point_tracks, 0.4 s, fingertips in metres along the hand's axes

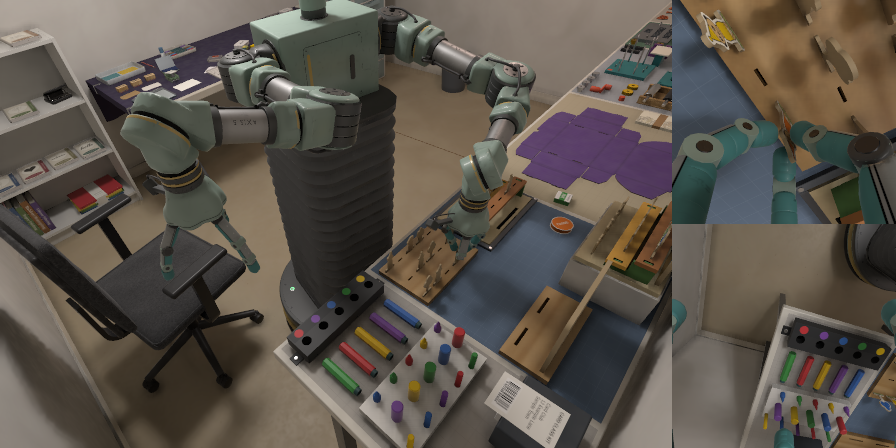R -208 46 670, 9 72 69, 84 -42 33, 142, tips 0 -82 147, 71 41 147, -71 41 147. L 301 62 944, 5 70 71, -71 -48 52, 12, tips 0 14 147, 12 -7 147, -12 -7 147. Base. Camera 781, -9 -72 -68
0: (190.5, 196.1, 0.588)
1: (167.8, 271.4, 0.643)
2: (257.2, 229.8, 0.697)
3 thumb: (0.000, -0.082, 0.147)
4 index: (0.071, 0.041, 0.147)
5 middle: (-0.071, 0.041, 0.147)
10: (468.8, 213.0, 0.858)
11: (453.5, 245.2, 0.952)
12: (464.9, 251.8, 0.936)
13 thumb: (0.000, 0.014, 0.147)
14 index: (0.012, -0.007, 0.147)
15 middle: (-0.012, -0.007, 0.147)
base: (0.000, 0.000, 0.000)

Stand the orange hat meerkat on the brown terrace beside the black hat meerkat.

0: (190.7, 195.9, 0.588)
1: (167.8, 271.2, 0.643)
2: (257.3, 229.7, 0.697)
10: (468.9, 213.2, 0.858)
11: (455.4, 246.4, 0.949)
12: (463.1, 250.9, 0.938)
13 thumb: (0.000, 0.013, 0.147)
14 index: (0.006, -0.003, 0.147)
15 middle: (-0.006, -0.004, 0.147)
